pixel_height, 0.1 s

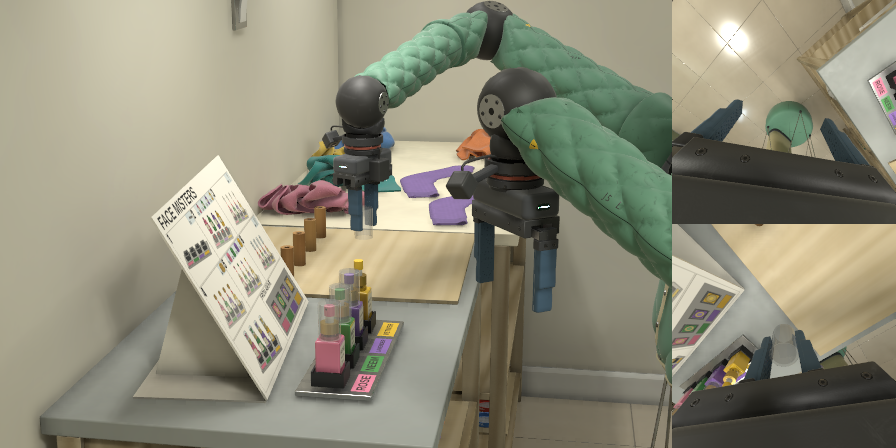R 41 496 1872, 1 100 1, 60 -1 80, 32. L 198 407 1234, 0 100 0, -41 0 91, 110. Camera 642, 0 26 97, 100 1 0

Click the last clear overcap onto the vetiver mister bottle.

R361218164500500500468 L511285235500500500500
